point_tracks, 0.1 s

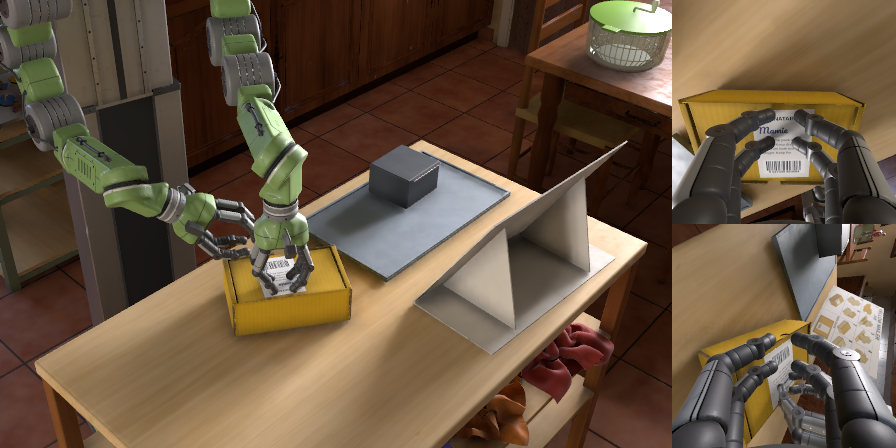R -169 28 1582, 78 37 51, 58 -73 -36, 15, tips 18 -16 147, 18 16 147, -18 16 147, -18 -16 146. L -98 103 1520, -2 82 57, -97 11 -20, 20, tips 18 18 147, 18 -18 147, -18 -18 146, -18 17 146. Base. Camera 1068, 3 -81 -59
0: (190.6, 214.0, 1.522)
1: (240.6, 244.6, 1.589)
2: (250.8, 231.0, 1.576)
3: (0.018, -0.016, 0.147)
4: (0.018, 0.016, 0.147)
5: (-0.018, 0.016, 0.147)
6: (-0.018, -0.016, 0.146)
10: (280.1, 225.5, 1.451)
11: (270.3, 281.1, 1.516)
12: (291.9, 278.3, 1.524)
13: (0.018, 0.018, 0.147)
14: (0.018, -0.018, 0.147)
15: (-0.018, -0.018, 0.146)
16: (-0.018, 0.017, 0.146)
base: (0.000, 0.000, 0.000)

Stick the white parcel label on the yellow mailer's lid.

0: (185.7, 212.7, 1.516)
1: (236.1, 243.5, 1.583)
2: (246.3, 229.8, 1.570)
4: (0.018, 0.015, 0.147)
10: (280.2, 226.1, 1.452)
11: (268.1, 281.1, 1.517)
12: (293.6, 277.8, 1.527)
13: (0.018, 0.020, 0.147)
14: (0.018, -0.023, 0.149)
15: (-0.018, -0.018, 0.147)
16: (-0.018, 0.018, 0.146)
